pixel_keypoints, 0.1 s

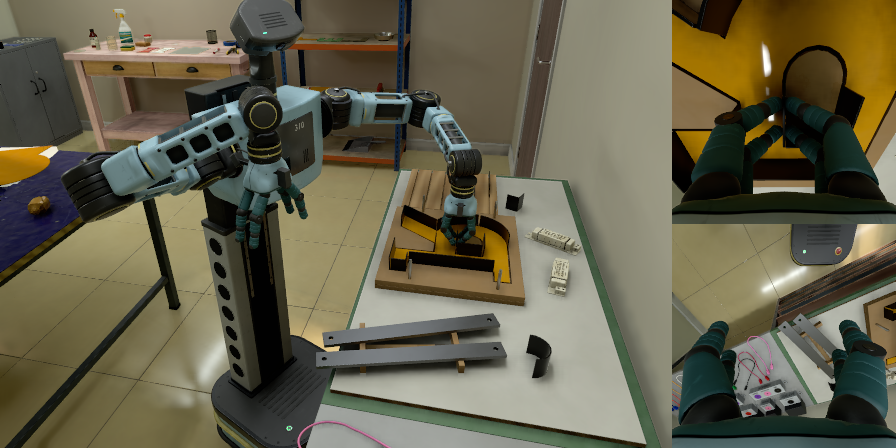R -120 -1 942, 3 86 50, 63 -41 66, 112, tips 19 -66 131, 19 66 131, -19 66 131, -19 -66 131. L 331 37 1358, 3 86 50, 97 10 -23, 1, tips 19 8 131, 19 -9 131, -19 -9 131, -19 9 131. Base. Camera 794, -3 -86 -50

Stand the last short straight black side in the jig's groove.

R430411500r500500500 L623462500625520499613518501t500507500i500493500m500493500r500507500
